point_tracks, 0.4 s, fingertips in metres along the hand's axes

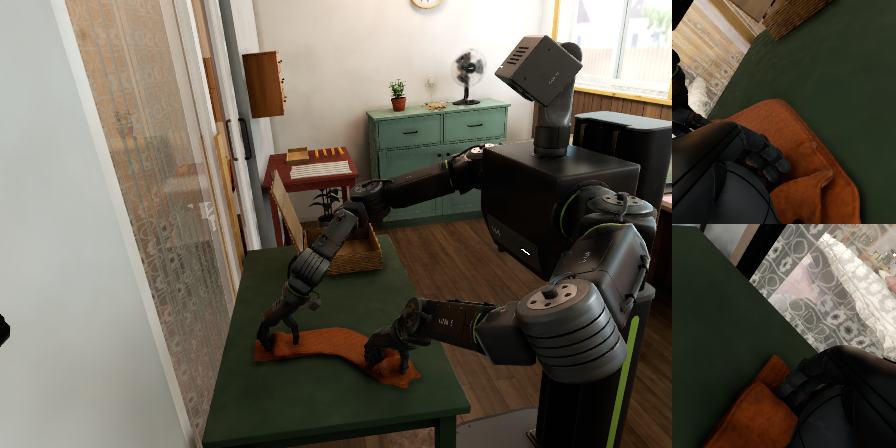R -127 278 1019, 12 91 39, -98 17 -10, 49, tips 13 9 105, 18 70 105, 4 70 105, -11 70 102, -23 72 92. L 116 293 926, 5 90 44, 66 30 -69, 51, tips 13 -7 105, 18 -71 105, 3 -71 105, -11 -71 102, -23 -73 92. Base. Camera 655, -9 -92 -38
0: (271.7, 298.8, 0.972)
1: (295.3, 339.2, 1.023)
2: (266.2, 345.0, 1.016)
3 thumb: (0.013, 0.009, 0.105)
4 index: (0.018, 0.070, 0.105)
5 middle: (0.004, 0.070, 0.105)
6 ring: (-0.011, 0.070, 0.102)
7 little: (-0.023, 0.072, 0.092)
10: (390.1, 315.4, 0.874)
11: (402.4, 369.8, 0.902)
12: (377.5, 352.6, 0.950)
13 thumb: (0.013, -0.007, 0.105)
14 index: (0.018, -0.071, 0.105)
15 middle: (0.003, -0.071, 0.105)
16 ring: (-0.011, -0.071, 0.102)
17 little: (-0.023, -0.073, 0.092)
base: (0.000, 0.000, 0.000)

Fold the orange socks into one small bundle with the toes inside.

0: (268.5, 299.6, 0.972)
1: (292.2, 340.0, 1.022)
2: (263.1, 345.8, 1.015)
3 thumb: (0.013, 0.009, 0.104)
6 ring: (-0.010, 0.070, 0.102)
10: (393.1, 316.6, 0.869)
11: (405.3, 371.2, 0.897)
12: (380.3, 353.9, 0.945)
14 index: (0.017, -0.071, 0.105)
17 little: (-0.024, -0.072, 0.092)
